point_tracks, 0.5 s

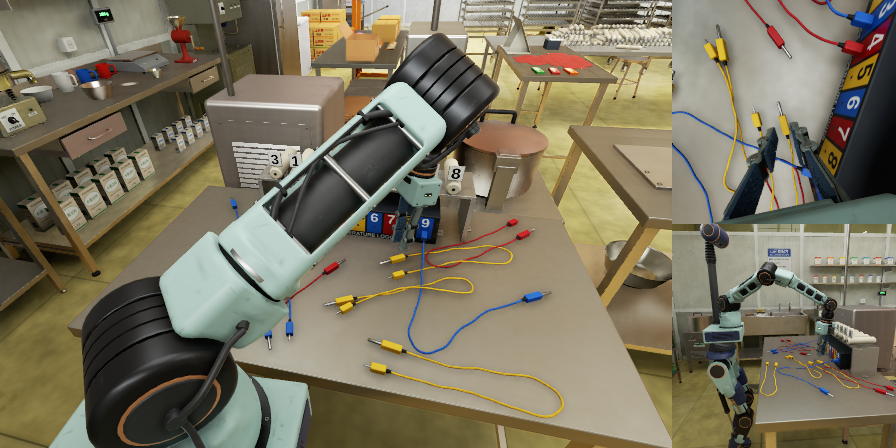R 163 37 844, -12 82 56, -33 -56 76, 25. Base. Camera 1465, -3 -80 -60
0: (412.2, 195.8, 0.777)
1: (404.9, 243.2, 0.827)
2: (396.2, 232.5, 0.861)
base: (0.000, 0.000, 0.000)

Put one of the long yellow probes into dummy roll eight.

0: (409.9, 213.6, 0.805)
1: (402.9, 258.4, 0.855)
2: (394.7, 247.4, 0.889)
